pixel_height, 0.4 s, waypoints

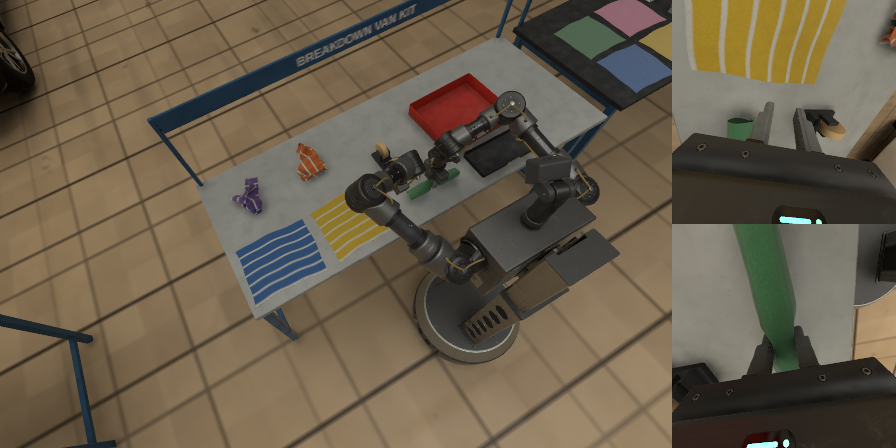R 304 1342 859, 0 100 1, 49 1 -87, 28. L 113 1261 805, -19 93 32, -46 -37 81, 28. Base. Camera 1407, -8 89 45, 100 9 0

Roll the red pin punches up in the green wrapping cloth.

R438188071500500500490 L389184146 B500500500
